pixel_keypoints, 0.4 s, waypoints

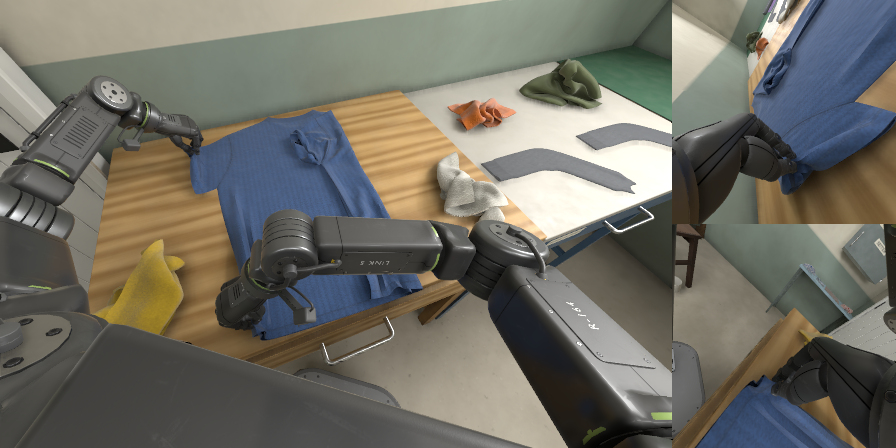R -145 166 441, 0 58 82, -94 29 -21, 0, tips 13 33 105, 18 43 106, 3 41 106, -11 38 103, -23 39 91. L -371 -194 682, -10 38 92, -90 35 -25, 0, tips 12 -31 105, 18 -42 105, 2 -39 105, -10 -38 102, -24 -40 92. Base. Head 14 54. Camera 637, 0 -58 -82

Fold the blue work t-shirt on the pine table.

R399601497423637496412644494t505534480i497480490m501489494r500501500l500500500 L357320477365374477376371483t505464480i496521489m503509495l500499500 B500500500
